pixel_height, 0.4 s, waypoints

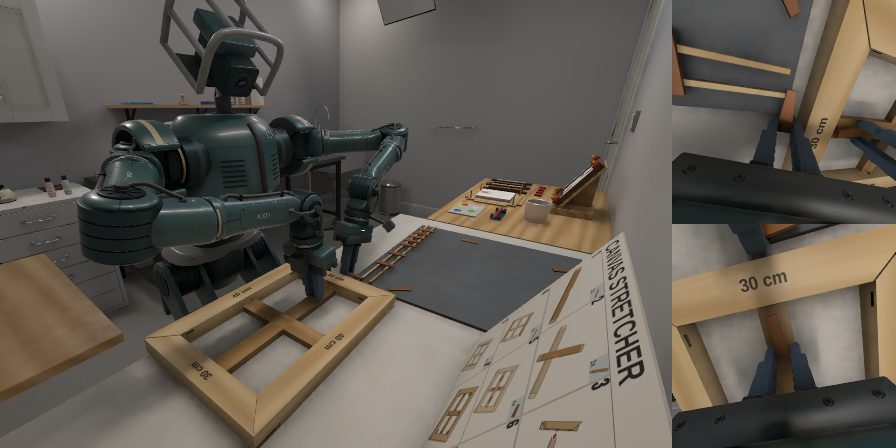R -48 389 604, 8 99 9, 80 -1 -60, 18. L 29 390 710, -18 96 -23, -57 -29 -77, 18. Base. Camera 422, 0 35 94, 100 0 0

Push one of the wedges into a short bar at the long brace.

R315292026493506508482 L346270028500499500483 B500500500
